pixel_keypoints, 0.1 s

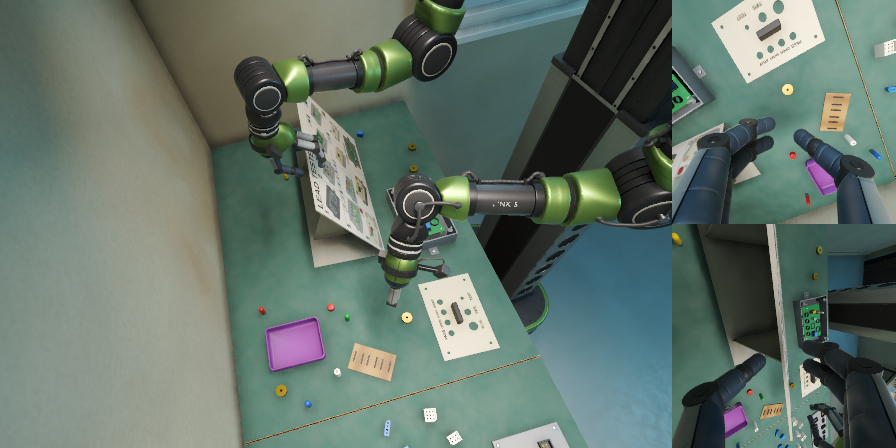R -62 -132 864, 57 35 74, 80 -43 -41, 39, tips 0 -29 145, 12 28 147, -12 28 147. L 129 131 798, 9 52 85, -35 82 -46, 20, tips 0 19 145, 12 -18 146, -12 -18 147. Base. Camera 926, -9 -52 -85

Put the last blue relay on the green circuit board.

R438373510466423507483405511t500500500i500500500m500500500 L564555500558607498563577502t500500500i500500500m500500500 B500500500
